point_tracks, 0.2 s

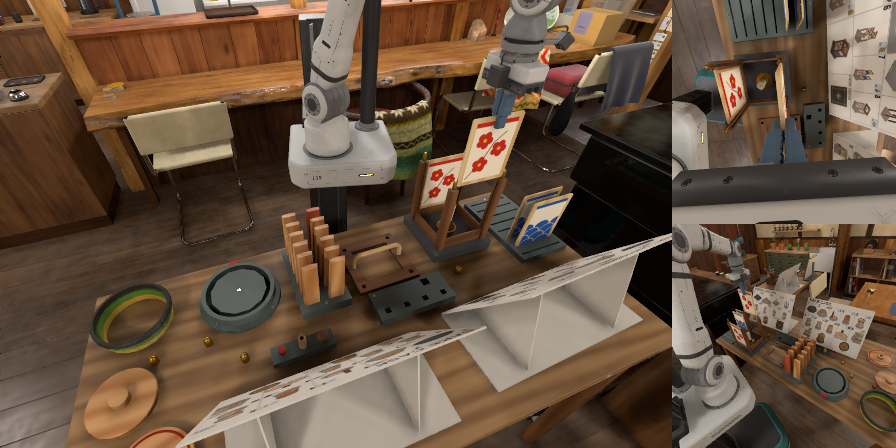R 337 -214 686, 3 74 67, 32 63 -71, 3. Base. Camera 693, -2 -74 -67
0: (516.7, 57.9, 0.606)
1: (493.6, 118.0, 0.694)
2: (500.9, 122.4, 0.678)
base: (0.000, 0.000, 0.000)

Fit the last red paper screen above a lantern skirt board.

0: (515.1, 62.7, 0.611)
1: (492.9, 122.0, 0.699)
2: (499.3, 125.9, 0.684)
